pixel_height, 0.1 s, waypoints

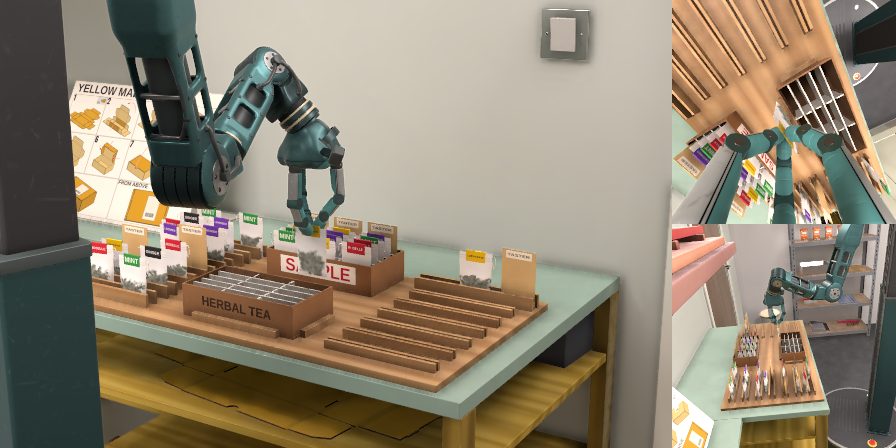R -43 460 1662, 0 100 -4, -100 1 5, 0, tips 0 -8 152, 9 5 153, -6 4 152. Base. Camera 614, 0 27 96, 100 1 0

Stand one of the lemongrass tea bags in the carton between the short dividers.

R278223154504500501499t500508496i487493493m510494494 B500500500
